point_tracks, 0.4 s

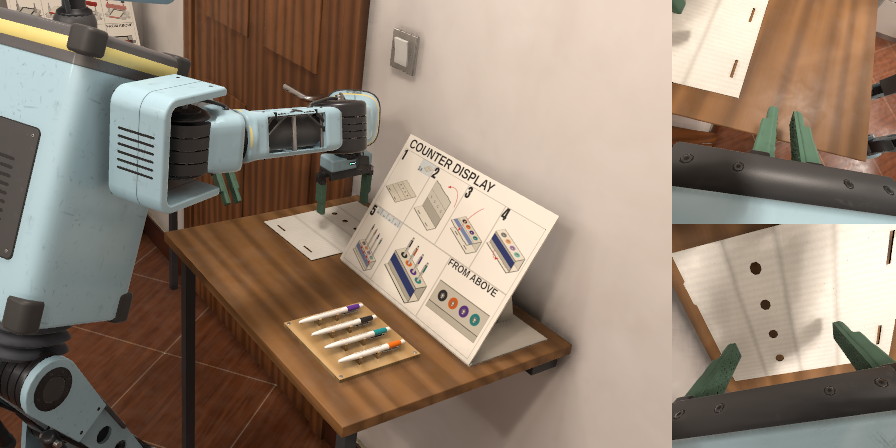R 15 -47 1895, -7 90 44, -81 20 -55, 110. L -233 -57 1858, 32 94 -13, -81 20 -56, 16. Base. Camera 849, 8 -89 -44
0: (345.8, 152.8, 1.842)
1: (364.4, 196.8, 1.930)
2: (318.2, 207.8, 1.859)
10: (214.0, 147.5, 1.873)
11: (223.2, 199.0, 1.848)
12: (237.4, 196.1, 1.868)
base: (0.000, 0.000, 0.000)

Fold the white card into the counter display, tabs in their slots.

0: (349.5, 166.6, 1.850)
1: (367.6, 210.0, 1.938)
2: (321.2, 220.7, 1.867)
10: (214.0, 147.4, 1.873)
11: (223.2, 199.0, 1.848)
12: (237.4, 196.0, 1.868)
